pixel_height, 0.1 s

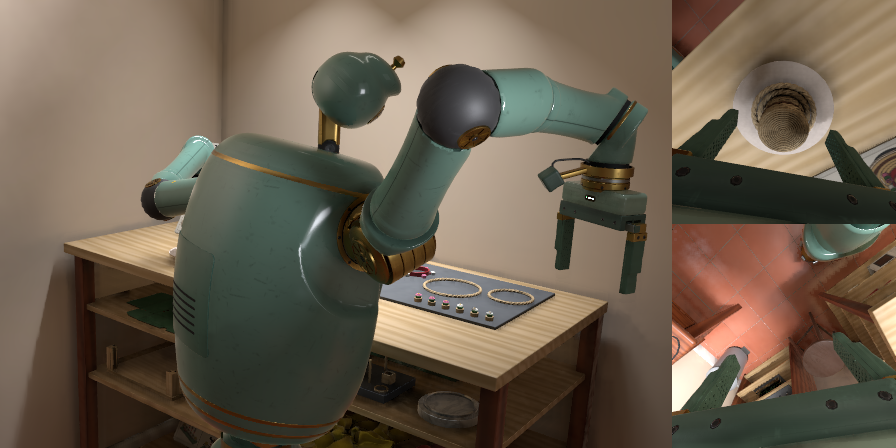R 373 287 1037, 0 100 0, -47 0 88, 110. L -346 486 1983, -1 100 0, -7 0 100, 103. Base. Camera 565, 1 22 98, 100 -5 0

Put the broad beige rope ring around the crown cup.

R593271278 L206222105500496500500 B500500500
